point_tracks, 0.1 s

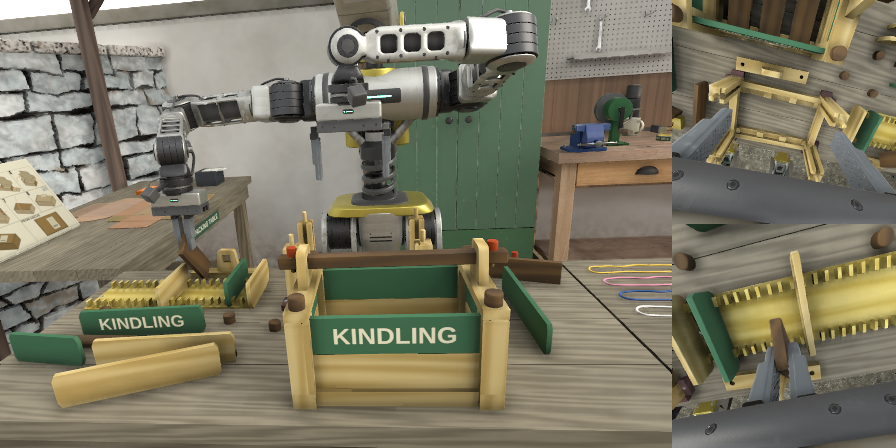R -335 46 971, 6 96 27, -99 4 10, 11. L 29 -95 781, 6 95 30, -99 3 11, 109. Base. Camera 433, -7 -95 -30
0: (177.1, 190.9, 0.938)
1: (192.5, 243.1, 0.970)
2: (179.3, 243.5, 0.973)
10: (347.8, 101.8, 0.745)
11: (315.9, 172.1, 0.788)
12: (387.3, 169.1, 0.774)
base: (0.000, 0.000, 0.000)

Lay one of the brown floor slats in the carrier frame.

0: (175.7, 175.3, 0.926)
1: (189.4, 228.7, 0.958)
2: (180.8, 229.1, 0.960)
10: (357.6, 107.9, 0.760)
11: (327.3, 173.1, 0.806)
12: (381.6, 177.3, 0.788)
